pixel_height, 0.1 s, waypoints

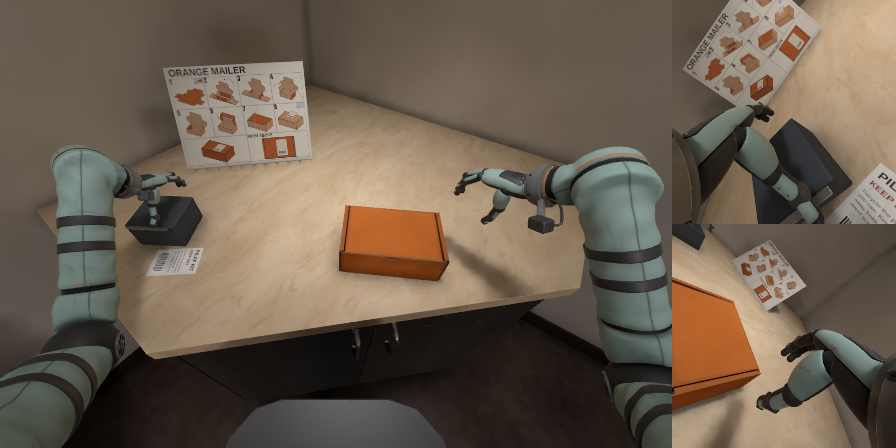R 273 360 376, -13 97 22, -48 -25 84, 63, tips 12 1 105, 17 77 105, 3 77 105. L -400 441 452, 1 100 0, -6 0 -100, 81, tips 13 31 89, 18 -110 89, 3 -110 91. Base. Head 0 45. Camera 533, 0 74 67, 100 0 0

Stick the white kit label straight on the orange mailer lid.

R472204172500500500499t501500499i499500501m501500500 L175212070t500500500i500501500m500499500 B500501500 E498500
